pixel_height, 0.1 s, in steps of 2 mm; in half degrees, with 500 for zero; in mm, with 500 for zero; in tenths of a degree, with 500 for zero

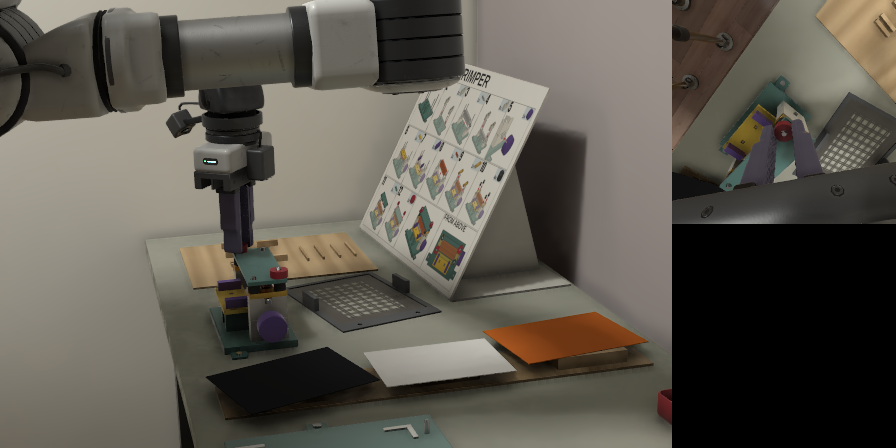R -127 372 1275, 0 100 1, 39 0 92, 18. Base. Camera 1191, -1 27 96, 100 3 0

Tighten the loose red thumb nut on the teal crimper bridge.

R238238410499563500491 B500500500
